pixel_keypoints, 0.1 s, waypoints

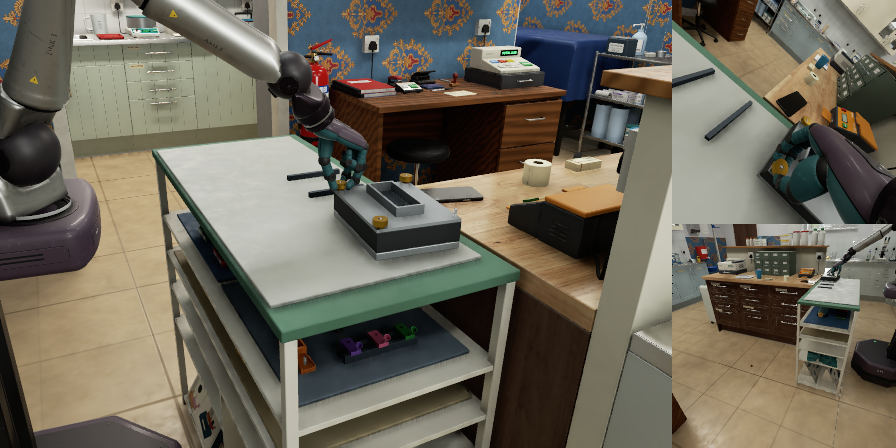R 8 -78 1078, -2 92 39, 85 -19 49, 13, tips 13 32 124, 27 60 125, 6 60 125, -10 42 56, -22 41 51. Base. Camera 1294, 2 -92 -40

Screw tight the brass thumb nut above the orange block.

R505341501499436506509435495t511543476i493478490m498479488r500500500l500500500 B500500500
